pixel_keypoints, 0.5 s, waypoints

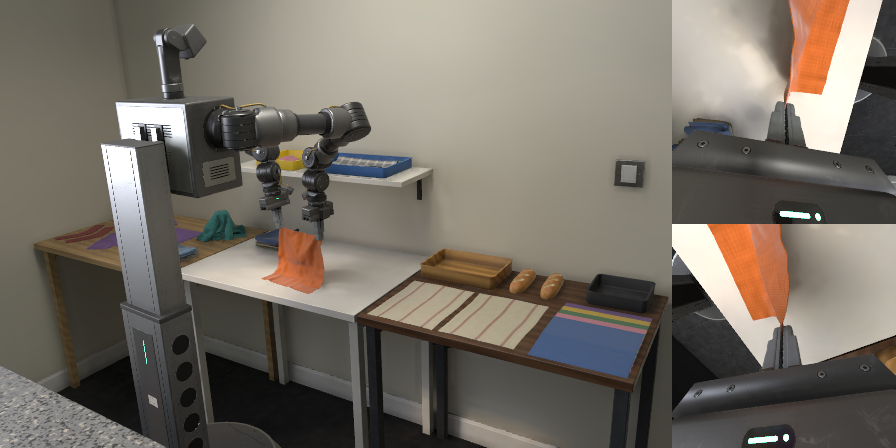R -59 45 2167, 6 94 34, 72 -27 64, 2. L -217 5 2328, 17 96 21, -72 27 -64, 2. Base. Camera 1645, -6 -96 -29

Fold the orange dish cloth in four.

R486484511488530515491529512 L442469511449513515450511511 B500500500
